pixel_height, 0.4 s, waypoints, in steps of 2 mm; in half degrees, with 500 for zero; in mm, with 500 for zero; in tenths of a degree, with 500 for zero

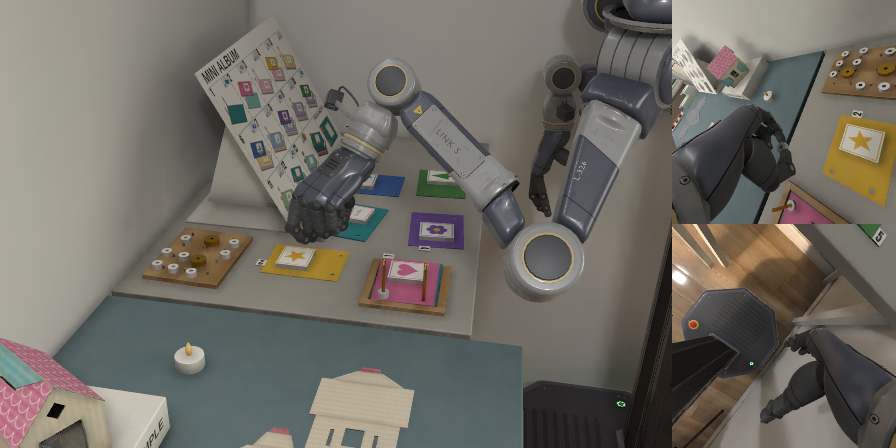R 463 640 1350, 62 76 -18, -76 64 9, 96, tips 15 -12 123, 21 106 124, 4 106 125, -13 107 122, -28 104 102. L -22 516 932, 0 100 0, 80 0 60, 4, tips 18 -33 106, 19 -59 108, 6 -45 63, -10 -43 56, -22 -42 51. Base. Camera 1401, 0 46 89, 100 0 0

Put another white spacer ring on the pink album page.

R571194381500500500500 L425256438500498499496t500495497i501506497m500500500r500500500l501501500
